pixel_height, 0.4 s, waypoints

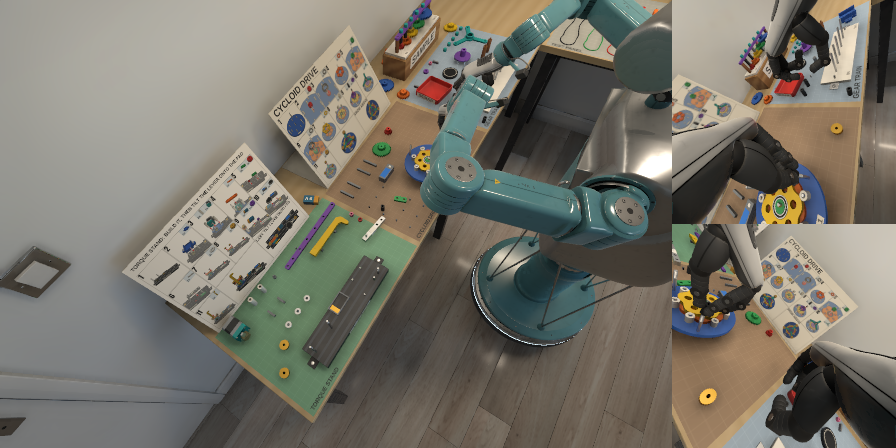R 314 791 850, 0 100 0, -96 0 29, 10, tips 17 29 106, 17 65 108, 6 44 74. L 231 797 700, 6 98 -17, 33 -18 -93, 2, tips 14 -36 125, 23 -50 126, 6 -55 126. Base. Camera 916, -11 87 47, 99 13 0

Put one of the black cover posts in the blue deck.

R469095125500500500501t500500500i500500500m500500500 L448137115500500500498t502491497i500499499m500504498 B500500500
